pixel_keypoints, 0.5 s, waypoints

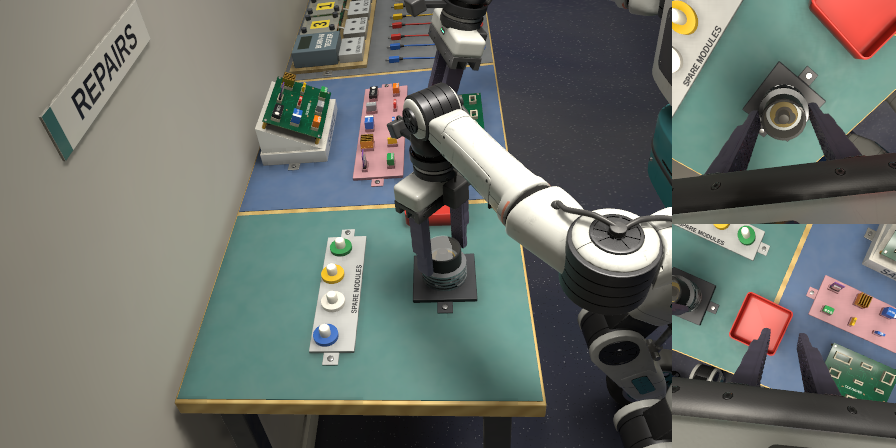R 171 -186 1092, -13 77 63, -16 -64 75, 38. L 166 44 991, 16 73 66, 74 -53 41, 68. Camera 773, -16 -74 -66

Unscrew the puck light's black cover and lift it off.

L600453500612531489597550511
